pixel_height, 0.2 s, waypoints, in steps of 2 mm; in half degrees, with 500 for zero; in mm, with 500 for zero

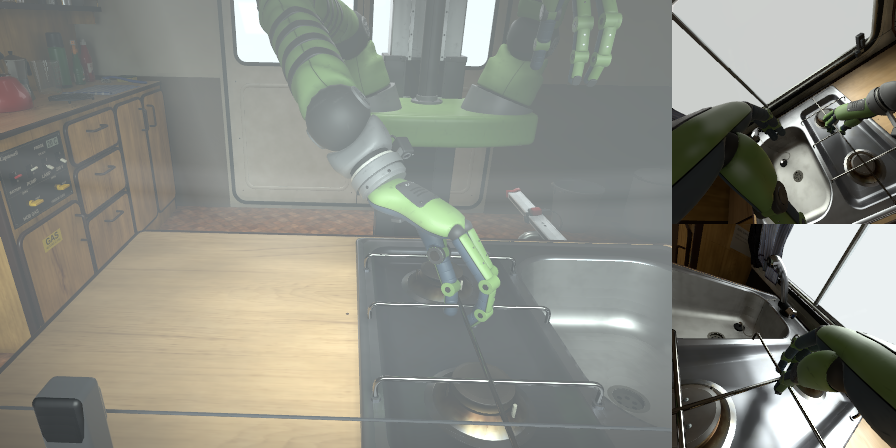R 128 303 460, 18 97 -13, 67 -22 -71, 16, tips 18 52 144, 26 82 145, 7 84 146. L 271 48 595, 0 100 0, 3 0 100, 118, tips 15 27 141, 23 -110 144, 6 -110 144. Camera 1146, 1 40 91, 100 -2 0

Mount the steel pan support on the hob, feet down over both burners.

R440304420500500500485t501505500i500498500m500498500 L557065549500500500500
